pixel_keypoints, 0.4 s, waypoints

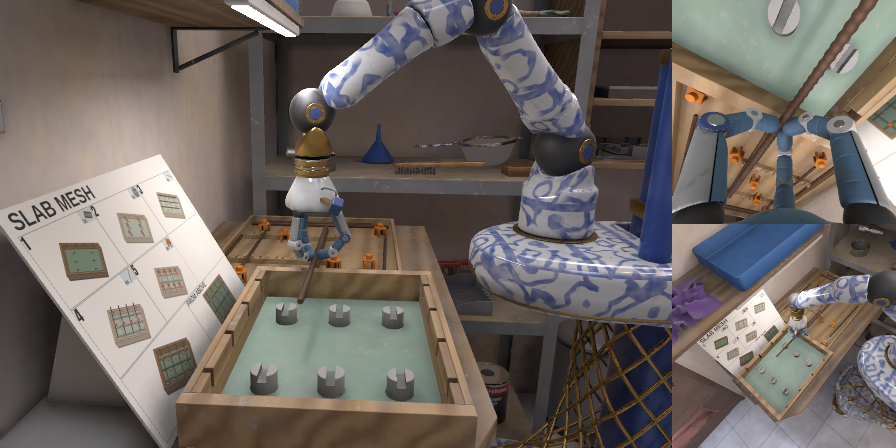R -40 61 918, -1 96 27, -100 -3 6, 3, tips 0 -14 131, 4 5 132, -6 4 132. Base. Camera 390, 1 -96 -26

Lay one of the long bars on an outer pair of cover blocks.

R442489315454608321432607322t500519486i477485473m524486473
